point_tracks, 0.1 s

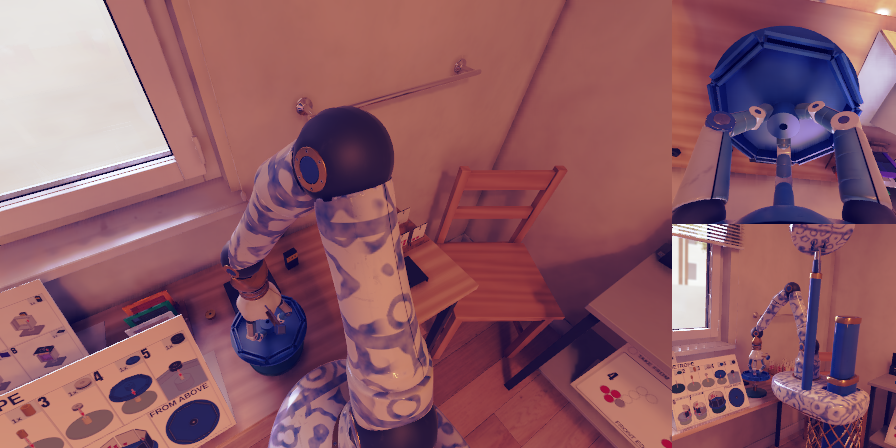R -160 233 728, 2 70 72, -99 12 -9, 28, tips 0 -22 146, 20 11 146, -19 10 146. Base. Head -29 46. Camera 1549, 0 -69 -72
0: (256.5, 295.2, 0.642)
1: (277.1, 320.8, 0.731)
2: (256.3, 323.9, 0.726)
3: (0.000, -0.022, 0.146)
4: (0.020, 0.011, 0.146)
5: (-0.019, 0.010, 0.146)
base: (0.000, 0.000, 0.000)
head: (-0.509, 0.803)

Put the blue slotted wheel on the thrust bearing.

0: (256.7, 296.0, 0.645)
1: (274.1, 321.9, 0.732)
2: (259.7, 324.0, 0.729)
3: (0.000, -0.004, 0.138)
4: (0.002, -0.002, 0.135)
5: (-0.003, -0.003, 0.136)
